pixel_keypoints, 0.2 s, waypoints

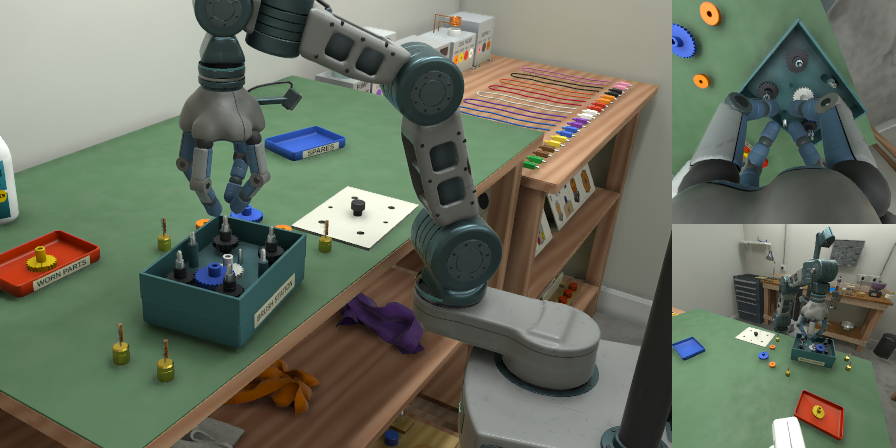R -155 -35 1090, -5 90 43, -38 38 -84, 25, tips 0 -22 157, 21 0 157, 0 22 157, -21 0 157. Base. Camera 1653, 5 -90 -44

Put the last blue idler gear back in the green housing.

R394317546402429545386446543t500500500i500500500m500500500r500500500
